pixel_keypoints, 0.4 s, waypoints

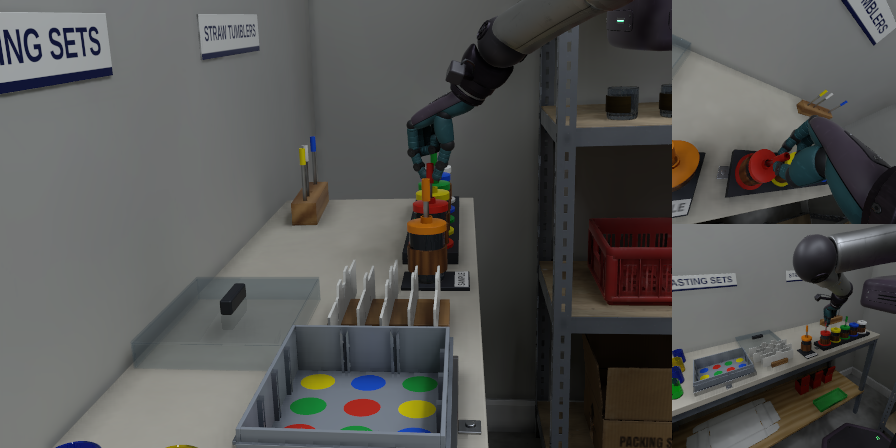R 154 -85 1264, 3 96 27, -82 -14 56, 1, tips 15 35 124, 16 58 125, 7 44 65, -10 42 58, -22 41 53. Base. Camera 385, -5 -97 -25

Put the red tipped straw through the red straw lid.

R593310498597422500588421497t501506498i501494498m500500500r500500500l500500500 B500500500
